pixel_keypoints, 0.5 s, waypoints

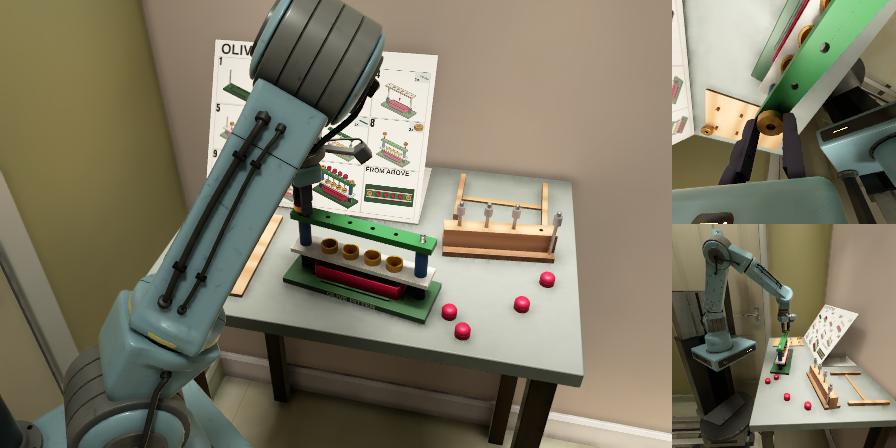R -48 -29 990, 3 79 62, 37 57 -74, 27. Base. Camera 736, -3 -79 -62

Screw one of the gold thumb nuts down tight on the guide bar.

R455373503465468491457477514 B500500500
